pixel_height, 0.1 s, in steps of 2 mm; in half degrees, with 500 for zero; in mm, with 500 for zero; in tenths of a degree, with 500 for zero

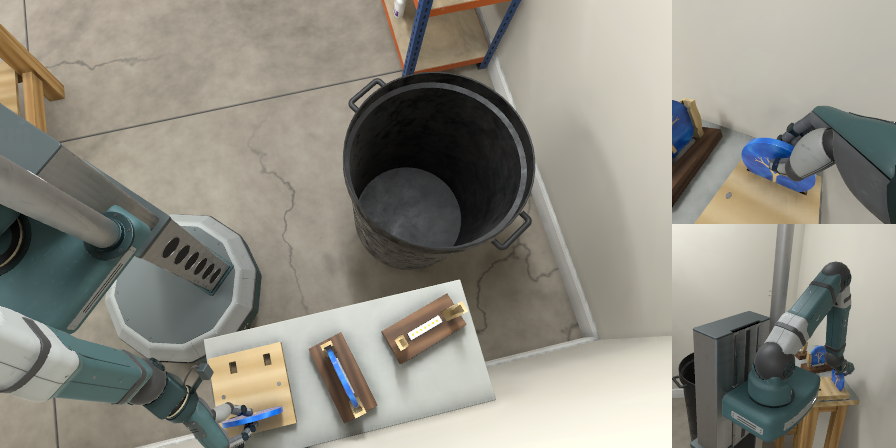R -178 1017 -125, 56 82 13, 22 0 -97, 7, tips 15 34 124, 24 55 126, 6 57 125. Base. Camera 1994, -1 97 26, 100 1 0

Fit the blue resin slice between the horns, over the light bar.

R244420500500500500493t500505499i500497499m500498499 B500500500
